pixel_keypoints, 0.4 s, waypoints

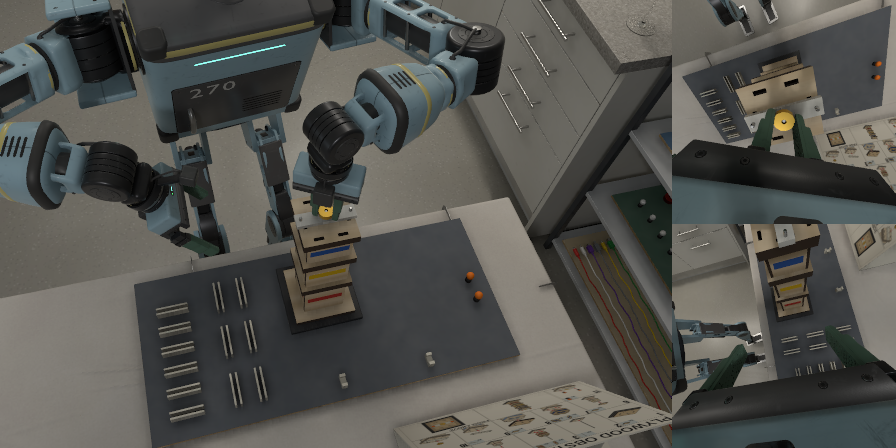R -227 -6 1058, 49 34 80, 26 82 -51, 110. L -17 -24 1071, -6 52 85, 97 24 -8, 25. Base. Camera 1250, 7 -53 -84

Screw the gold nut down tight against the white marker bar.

R319455500 L492416500503472508474483492 B500500500
